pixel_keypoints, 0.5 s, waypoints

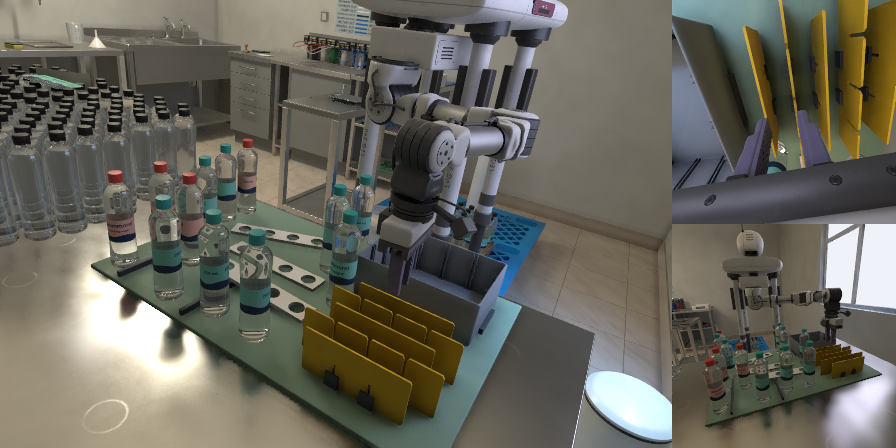R 99 92 702, -10 89 44, -50 34 -80, 28. Base. Camera 513, 11 -90 -43

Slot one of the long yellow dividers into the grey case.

R572497488566589487552609489 B499500500
